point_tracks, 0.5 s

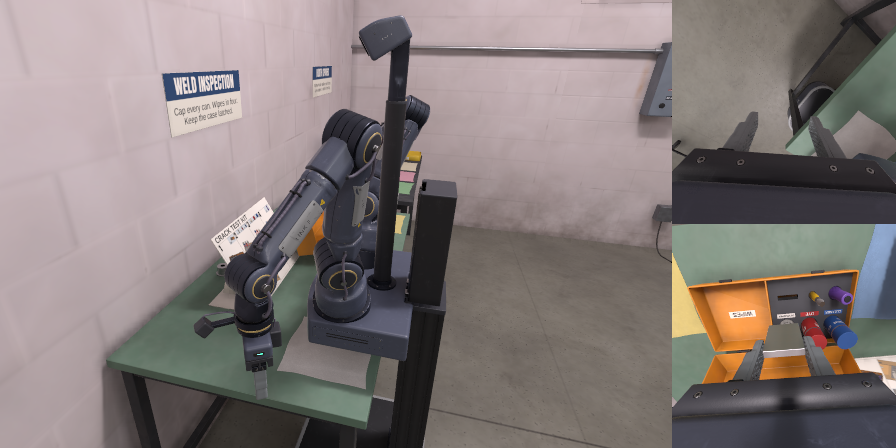R 105 -96 1609, -10 90 42, -25 38 -89, 49. L -148 295 728, -2 92 40, -29 -39 87, 66. Base. Camera 804, 2 -92 -40
0: (363.4, 173.6, 1.558)
1: (361.1, 197.8, 1.639)
2: (358.0, 203.2, 1.578)
10: (254.0, 325.8, 0.679)
11: (255.8, 360.2, 0.765)
12: (260.8, 393.4, 0.690)
base: (0.000, 0.000, 0.000)

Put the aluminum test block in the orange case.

0: (365.8, 189.1, 1.572)
1: (363.3, 212.7, 1.651)
2: (360.6, 218.1, 1.595)
10: (253.9, 325.8, 0.679)
11: (255.7, 360.0, 0.765)
12: (260.7, 393.4, 0.690)
